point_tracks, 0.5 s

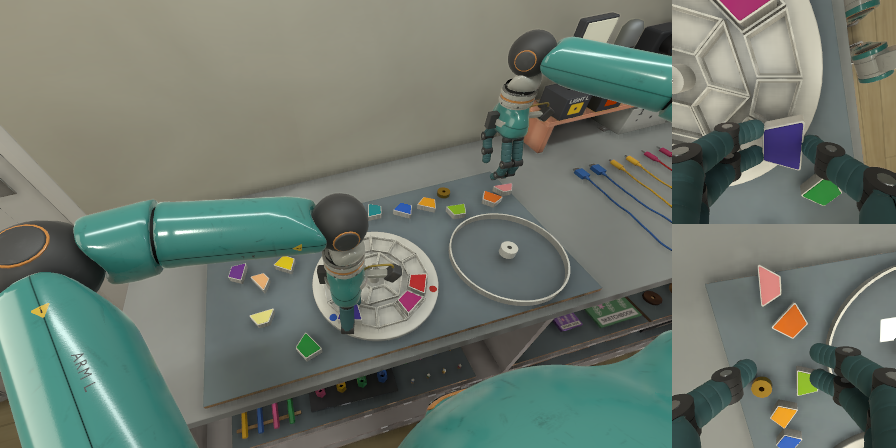R 353 -132 720, 8 67 74, 15 72 -68, 42, tips 0 -31 146, 12 28 147, -12 28 147. L 25 155 572, 9 67 73, -6 74 -67, 28, tips 0 22 145, 12 -23 146, -12 -23 146. Base. Camera 591, -9 -67 -73
0: (509.5, 114.7, 0.632)
1: (486.0, 156.0, 0.741)
2: (499.2, 172.5, 0.699)
3: (0.000, -0.031, 0.146)
4: (0.012, 0.028, 0.147)
5: (-0.012, 0.028, 0.147)
10: (344.7, 272.5, 0.484)
11: (348.7, 322.8, 0.556)
12: (349.5, 298.2, 0.588)
13: (0.000, 0.022, 0.145)
14: (0.012, -0.023, 0.146)
15: (-0.012, -0.023, 0.146)
base: (0.000, 0.000, 0.000)

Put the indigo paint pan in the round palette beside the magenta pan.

0: (509.4, 114.9, 0.632)
1: (485.9, 156.1, 0.741)
2: (499.1, 172.7, 0.699)
4: (0.012, 0.029, 0.147)
5: (-0.012, 0.029, 0.147)
10: (361.5, 266.8, 0.488)
11: (361.8, 313.0, 0.566)
12: (365.7, 296.8, 0.587)
13: (0.000, 0.014, 0.143)
14: (0.012, -0.016, 0.145)
15: (-0.012, -0.016, 0.144)
